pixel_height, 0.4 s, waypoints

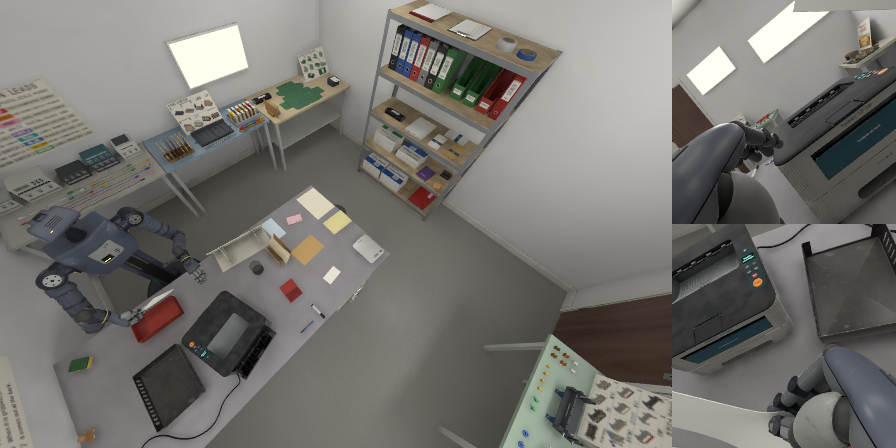R -1008 1392 202, 47 61 64, 41 49 -77, 0, tips 13 38 125, 21 49 125, 3 49 126, -13 47 122, -28 49 110. L -805 1484 419, 39 82 -42, -61 58 54, 96, tips 15 12 123, 21 -106 124, 4 -106 125, -13 -107 121, -28 -103 103. Base. Camera 1700, 5 86 50, 100 -6 0

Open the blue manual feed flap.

R143311290538513511500t502506498i499498499m500498499r500501500l500500500 L199282200497501494500l500499499 B500500500
